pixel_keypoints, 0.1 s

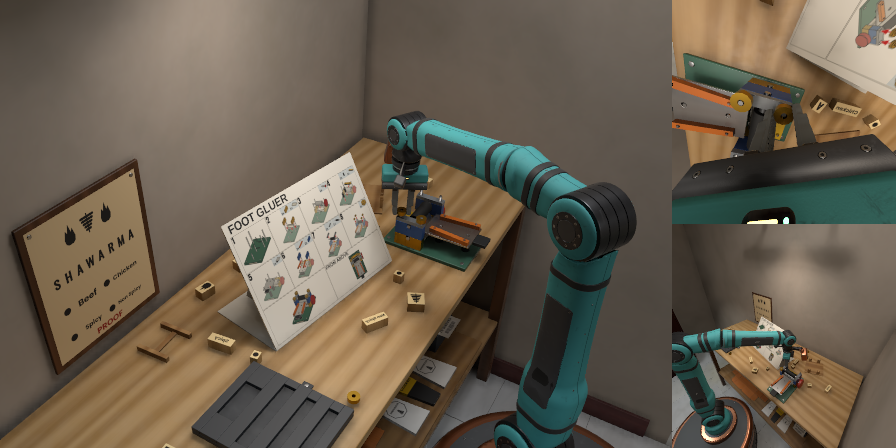R 168 -38 1770, -2 82 58, -100 -2 0, 24. Base. Camera 1110, 2 -81 -58

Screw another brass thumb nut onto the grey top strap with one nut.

R568417499571480497558475502 B500500500
